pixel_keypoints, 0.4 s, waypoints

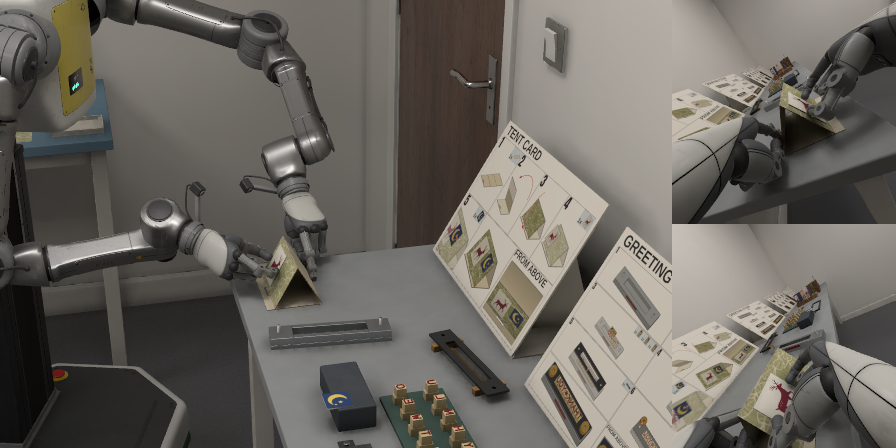R -117 75 2060, 90 24 36, 25 41 -88, 31, tips 14 19 124, 16 83 124, 7 48 68, -11 46 60. L -62 87 2157, 6 98 21, -45 -16 88, 0, tips 27 -85 102, 30 -120 131, 5 -44 71, -11 -41 63. Base. Camera 969, -1 -91 -42

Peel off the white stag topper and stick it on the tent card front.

R377535500435552497438565503t503515497i502485496m500500500r500500500 L466469498467557499471560499t500500500i501506502m500500499r500500500 B500500500
